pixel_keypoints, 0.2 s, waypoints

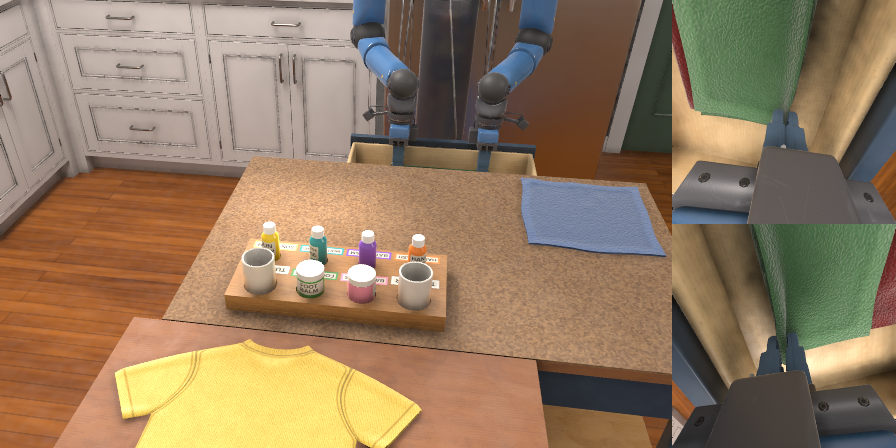R 167 -160 1675, -1 88 48, -16 47 -87, 10. L 389 -143 1645, -2 88 47, 16 -47 87, 4. Base. Camera 1541, -1 -82 -57

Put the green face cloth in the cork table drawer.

R563348500561406504560416496 L650354500644413506644423494 B500500500
